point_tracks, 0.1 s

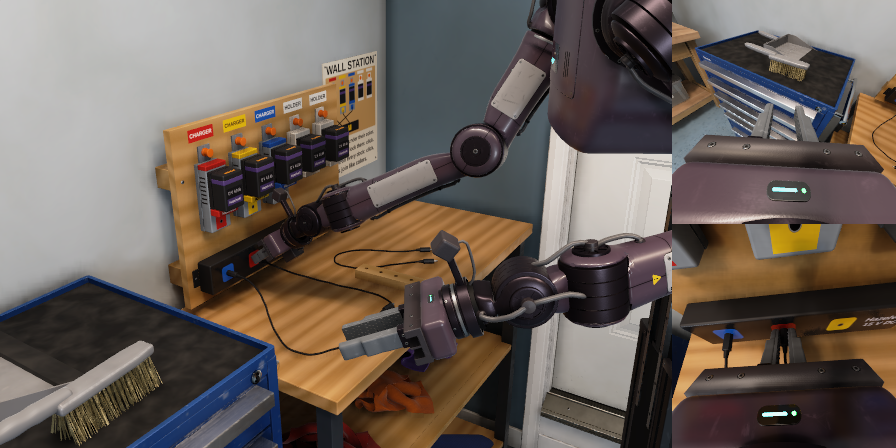R -169 72 1500, -63 40 67, 58 -32 75, 11. L 20 139 805, -92 30 23, 11 -38 92, 30. Base. Camera 719, -3 -93 -37
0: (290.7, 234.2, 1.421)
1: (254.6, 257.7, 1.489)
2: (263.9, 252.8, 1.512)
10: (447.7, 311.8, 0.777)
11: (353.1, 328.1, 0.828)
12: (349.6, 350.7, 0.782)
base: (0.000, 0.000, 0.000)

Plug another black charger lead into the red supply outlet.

0: (288.6, 233.1, 1.424)
1: (253.8, 254.8, 1.496)
2: (259.8, 251.7, 1.511)
10: (446.8, 311.7, 0.778)
11: (352.3, 328.2, 0.829)
12: (348.8, 350.6, 0.783)
